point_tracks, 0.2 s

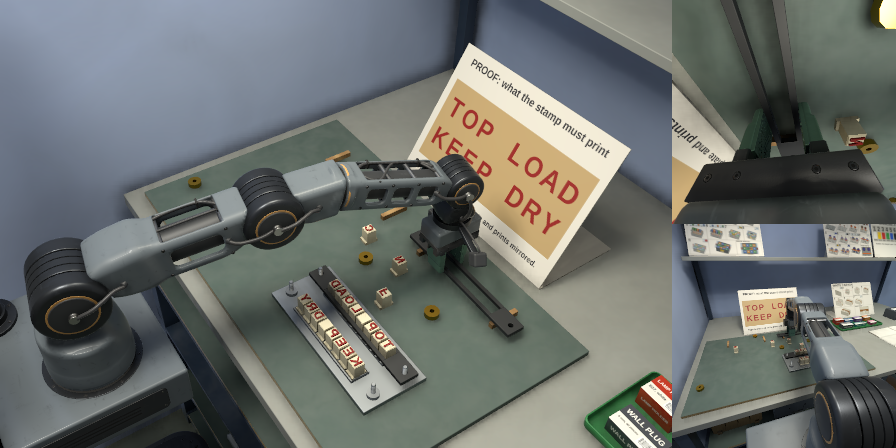R 205 63 1436, 0 72 70, -85 36 -37, 35. Base. Camera 1070, 0 -73 -69
0: (451.8, 209.6, 1.352)
1: (456.7, 251.1, 1.446)
2: (433.0, 262.3, 1.425)
base: (0.000, 0.000, 0.000)

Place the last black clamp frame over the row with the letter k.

0: (446.2, 203.8, 1.333)
1: (444.2, 249.8, 1.421)
2: (435.4, 253.9, 1.413)
